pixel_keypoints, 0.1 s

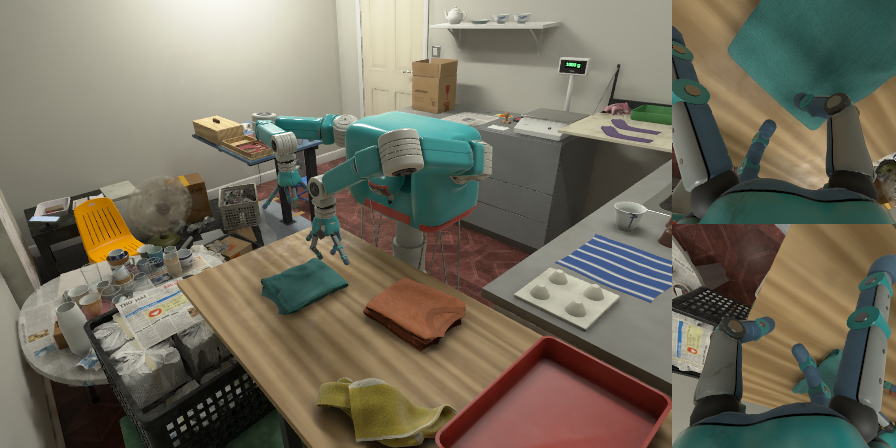R -152 -72 1488, 7 88 47, 40 41 -82, 30, tips 0 -22 124, 90 0 114, 0 21 123, -96 0 109. L -28 88 1290, 2 91 42, -79 27 -54, 30, tips 0 22 123, 96 0 108, 0 -21 123, -96 0 108. Base. Camera 760, -7 -88 -46

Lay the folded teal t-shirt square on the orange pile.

R451418503453463503458471503i504500496m500500501r500500500 L488492507482550504497541509t500500500i500500499m500500500r500500500 B500500500
